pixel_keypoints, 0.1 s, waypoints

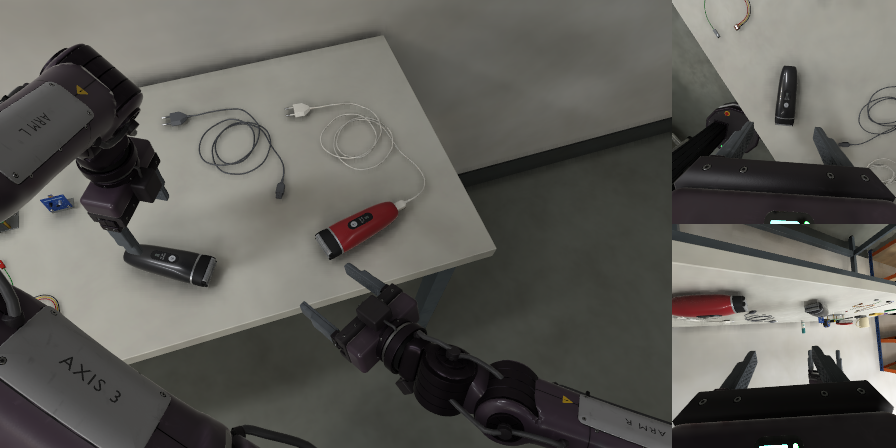R -7 97 751, -67 -43 61, -72 59 -37, 78. L -275 -7 755, 3 52 85, 23 -83 51, 85. Camera 834, 1 -50 -87

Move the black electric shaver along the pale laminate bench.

R552678539 L288436541331465534303552536
